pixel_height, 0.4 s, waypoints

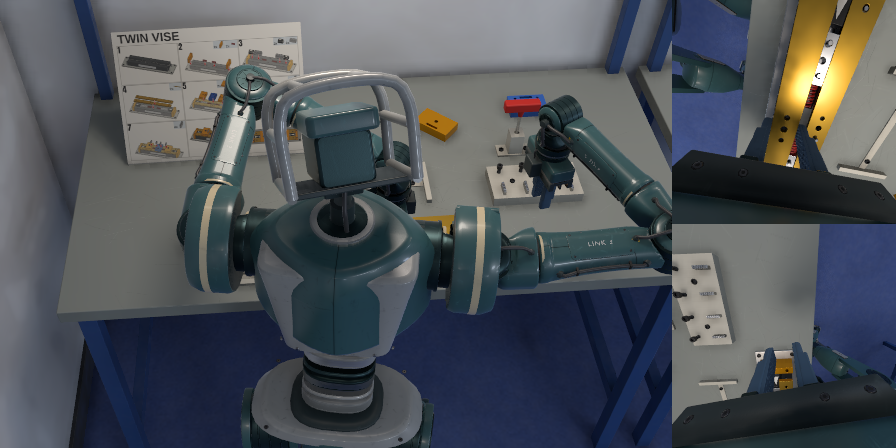R 397 1237 1151, 1 100 -2, 26 -2 -97, 24. L 102 1326 1128, 0 100 0, -8 0 100, 34. Base. Camera 1409, 0 75 66, 100 1 0

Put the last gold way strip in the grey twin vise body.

R540196172 L389234083500500500489 B500500500
